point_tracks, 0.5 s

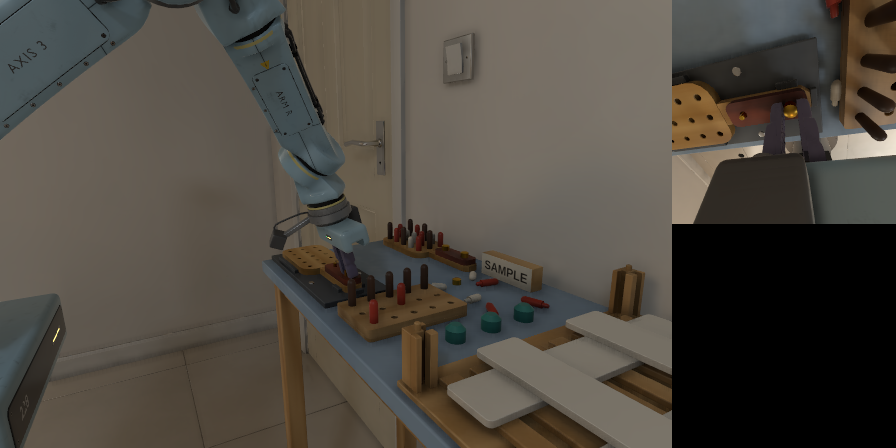R 17 71 710, 28 90 32, 42 19 -89, 13. Base. Camera 278, -4 -97 -23
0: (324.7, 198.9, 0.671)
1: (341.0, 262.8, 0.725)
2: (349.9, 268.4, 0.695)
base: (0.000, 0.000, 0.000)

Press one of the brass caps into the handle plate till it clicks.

0: (324.5, 198.1, 0.671)
1: (339.0, 260.8, 0.731)
2: (351.9, 268.8, 0.688)
